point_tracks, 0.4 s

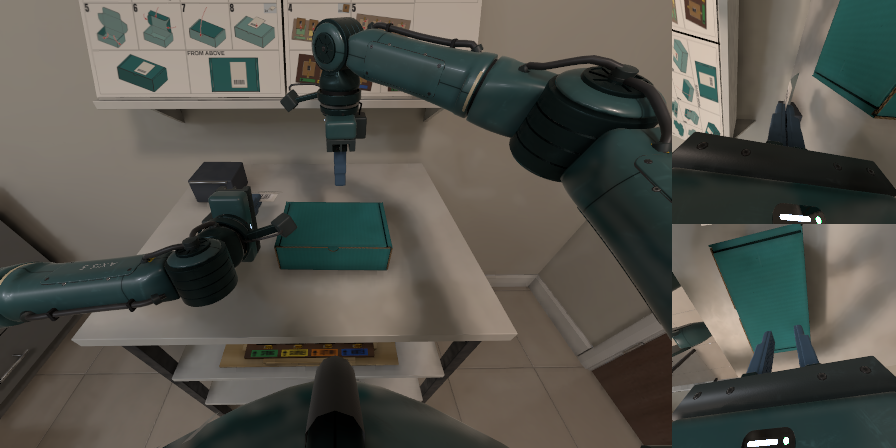R 7 -99 491, 2 75 66, -3 -66 75, 28. L -154 -43 468, -1 -47 88, 0 88 47, 0. Base. Head 0 42. Camera 434, 0 -74 -67
0: (338.4, 109.8, 0.411)
1: (339.3, 179.9, 0.473)
2: (338.2, 167.3, 0.509)
10: (230.7, 231.9, 0.362)
11: (254.3, 204.9, 0.473)
12: (252.7, 195.0, 0.463)
base: (0.000, 0.000, 0.000)
head: (-0.003, 0.731)

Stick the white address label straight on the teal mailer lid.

0: (338.5, 109.9, 0.412)
1: (339.4, 179.9, 0.473)
2: (338.3, 167.4, 0.509)
10: (295.5, 235.6, 0.364)
11: (303.6, 207.9, 0.475)
12: (302.8, 198.1, 0.465)
head: (-0.005, 0.731)
